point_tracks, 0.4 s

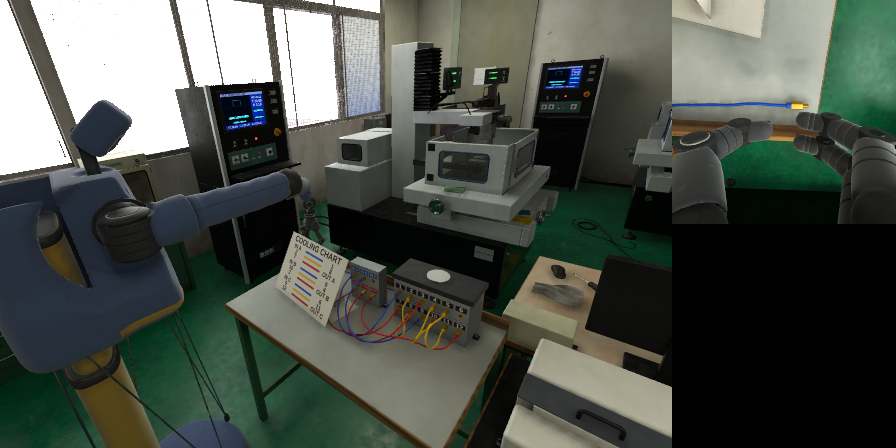R -128 125 1841, 7 91 40, -74 -22 63, 25, tips 0 -25 159, 15 23 160, -15 23 160. Base. Camera 1787, -7 -91 -40
0: (310.4, 225.7, 1.793)
1: (315.4, 246.0, 1.826)
2: (309.8, 243.9, 1.855)
3: (0.000, -0.025, 0.159)
4: (0.015, 0.023, 0.160)
5: (-0.015, 0.023, 0.160)
base: (0.000, 0.000, 0.000)

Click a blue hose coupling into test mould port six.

0: (310.7, 229.6, 1.802)
1: (315.6, 249.7, 1.836)
2: (310.0, 247.6, 1.865)
3: (0.000, -0.025, 0.158)
